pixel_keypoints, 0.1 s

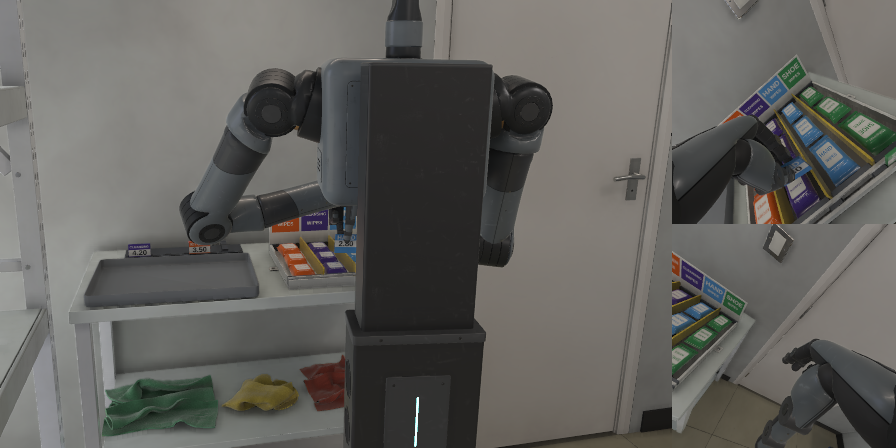R 386 -109 1549, -2 97 24, -10 -24 97, 96, tips 17 -13 122, 29 106 123, 6 107 125, -18 107 121. L 26 29 1551, -2 97 24, 18 24 -95, 0, tips 17 -38 124, 24 -54 125, 6 -55 125, -13 -42 58. Base. Camera 511, 2 -97 -24

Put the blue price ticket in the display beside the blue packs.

R658360500662439500646427500 L529451487528524489528521485t501494498i500504499m500502499r500501501 B500500500
